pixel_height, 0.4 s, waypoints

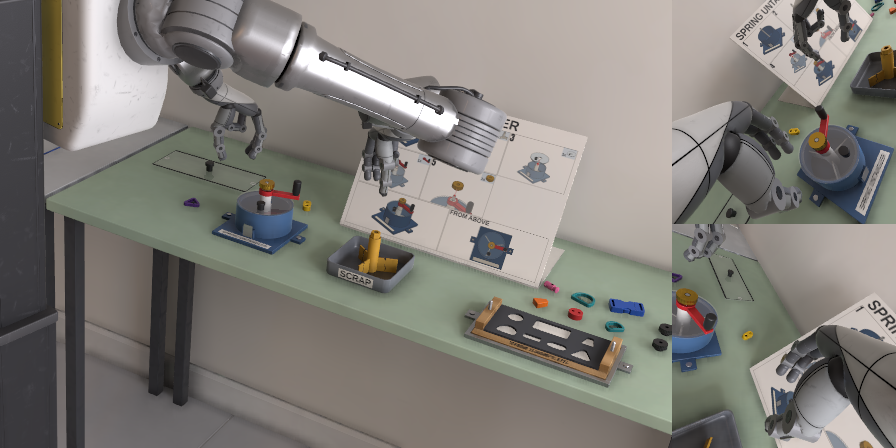R 166 787 1778, 0 100 0, -23 0 97, 50, tips 13 17 134, 26 84 136, 7 83 135, -11 44 71. L -106 777 1823, 1 100 1, -84 1 -55, 43, tips 14 -22 134, 27 -79 135, 6 -83 135, -11 -43 67. Base. Camera 930, 5 45 89, 99 -11 0

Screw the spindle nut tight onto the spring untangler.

R376180143500500500501t500500500i500500500m500500500r500500500 L190139160499499501516t498508501i499490501m501494500r500500504 B500500500
